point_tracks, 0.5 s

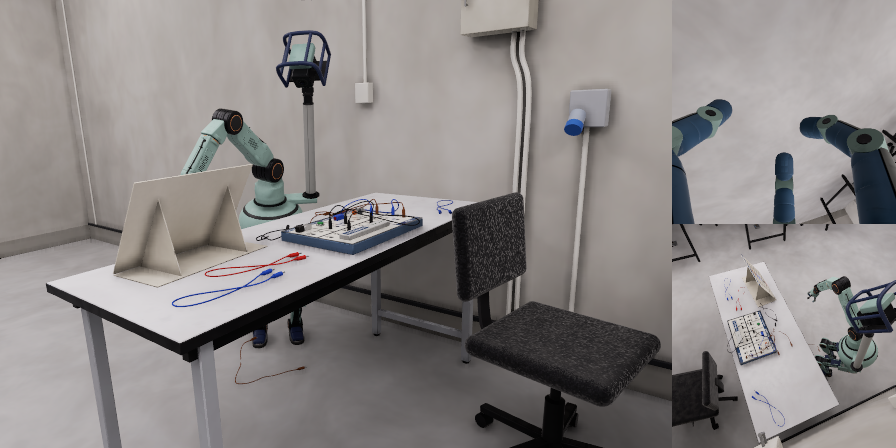R -678 99 1931, -29 96 -4, -69 -23 -69, 57, tips 0 -59 146, 22 12 146, -21 13 147. Base. Camera 1174, -3 -97 -23
0: (174.0, 219.0, 1.936)
1: (173.8, 249.7, 1.958)
2: (155.9, 245.9, 1.905)
3: (0.000, -0.059, 0.146)
4: (0.022, 0.012, 0.146)
5: (-0.021, 0.013, 0.147)
base: (0.000, 0.000, 0.000)

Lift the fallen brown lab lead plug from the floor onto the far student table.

0: (174.8, 225.5, 1.944)
1: (174.6, 256.0, 1.966)
2: (156.9, 252.3, 1.913)
3: (0.000, -0.059, 0.147)
4: (0.021, 0.012, 0.146)
